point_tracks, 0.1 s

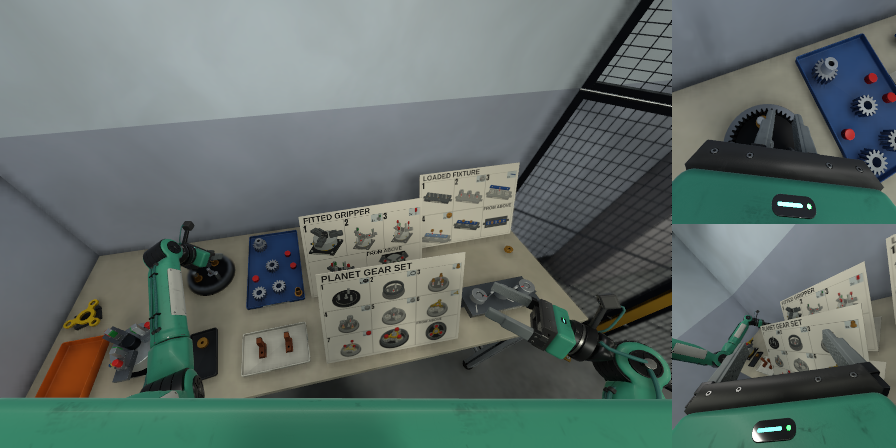R 342 163 530, -79 -39 48, 58 -23 78, 110. L -436 111 896, 22 12 97, 93 28 -25, 26. Base. Camera 833, 0 -67 -75
0: (564.2, 333.1, 0.473)
1: (492.4, 315.1, 0.479)
2: (497.4, 286.3, 0.580)
10: (187.5, 253.8, 0.780)
11: (219.2, 255.7, 0.890)
12: (208.9, 251.7, 0.902)
base: (0.000, 0.000, 0.000)

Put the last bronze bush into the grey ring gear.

0: (564.6, 333.2, 0.473)
1: (492.8, 315.2, 0.479)
2: (497.7, 286.3, 0.580)
10: (201.1, 257.3, 0.767)
11: (232.4, 259.7, 0.875)
12: (221.2, 254.6, 0.889)
